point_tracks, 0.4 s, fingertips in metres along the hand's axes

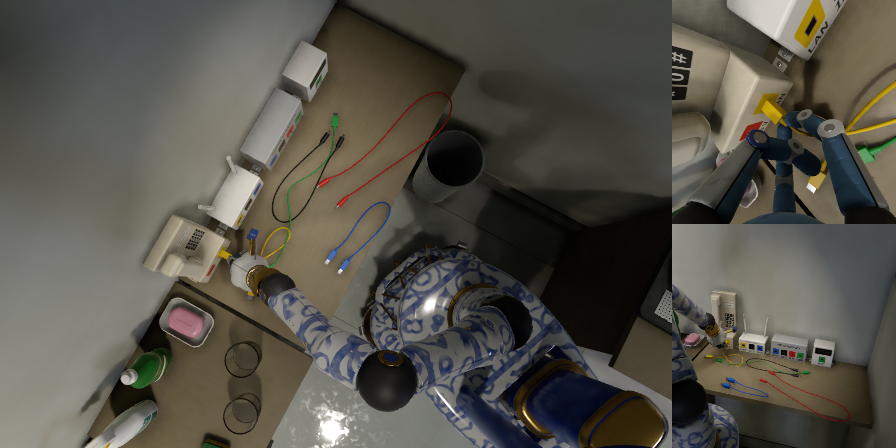R -250 88 1314, -52 -19 83, 71 44 55, 15, tips 0 28 101, 9 5 146, -7 5 146. Base. Camera 1360, -1 -11 -99
0: (251.6, 272.6, 1.214)
1: (226.5, 256.3, 1.305)
2: (238.1, 262.1, 1.324)
3 thumb: (0.000, 0.028, 0.101)
4 index: (0.009, 0.005, 0.146)
5 middle: (-0.007, 0.005, 0.146)
base: (0.000, 0.000, 0.000)

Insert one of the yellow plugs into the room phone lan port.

0: (246.2, 270.2, 1.214)
1: (223.0, 254.9, 1.307)
2: (230.9, 258.8, 1.320)
4 index: (-0.005, -0.005, 0.138)
5 middle: (0.002, -0.007, 0.139)
